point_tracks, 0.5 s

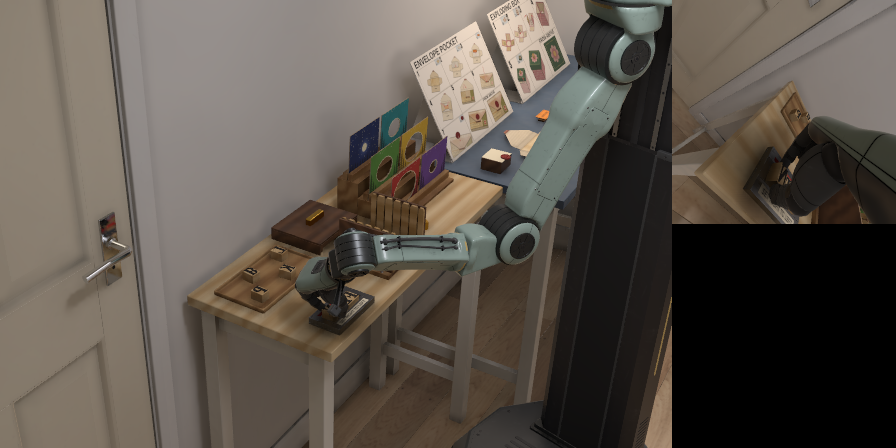R -11 175 1977, 29 59 76, -84 -23 50, 14, tips 19 33 148, 21 80 150, 8 54 76, -14 52 67. Base. Camera 1181, 1 -86 -50
0: (312.1, 275.9, 1.886)
1: (336.7, 309.7, 1.968)
2: (322.9, 305.1, 1.986)
3: (0.019, 0.033, 0.148)
4: (0.021, 0.080, 0.150)
5: (0.008, 0.054, 0.076)
6: (-0.014, 0.052, 0.067)
base: (0.000, 0.000, 0.000)

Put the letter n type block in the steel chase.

0: (316.2, 278.1, 1.882)
1: (334.9, 310.0, 1.972)
2: (326.8, 306.7, 1.982)
3: (0.020, 0.041, 0.147)
4: (0.021, 0.072, 0.148)
5: (0.008, 0.053, 0.076)
